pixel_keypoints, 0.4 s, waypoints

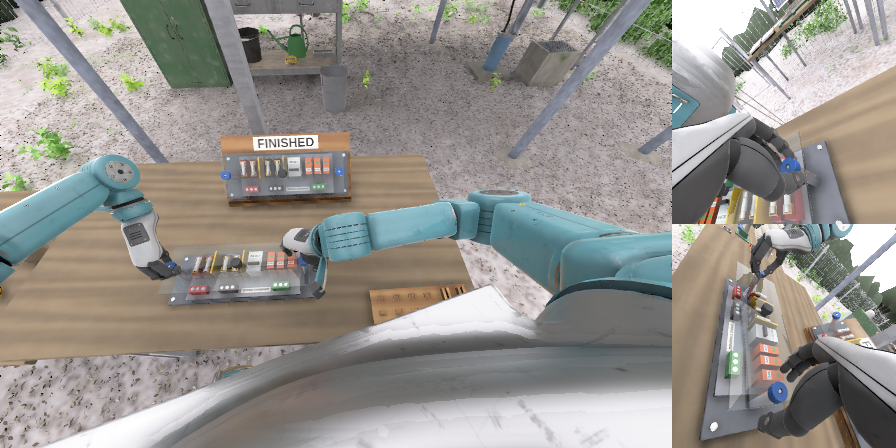R -77 86 539, 0 55 84, -82 -48 32, 61, tips 15 11 125, 21 89 125, 4 84 125. L -393 99 531, 0 55 84, -43 -76 49, 16, tips 21 -31 124, 23 -65 125, 3 -58 124. Base. Head -18 57. Camera 587, 0 -55 -84

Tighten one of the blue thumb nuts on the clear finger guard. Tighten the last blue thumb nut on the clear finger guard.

R461469384484535403454506411t500499500i500497501m500501500 L242502339294531384302565358t495515501i499484501m500479501 B500500500
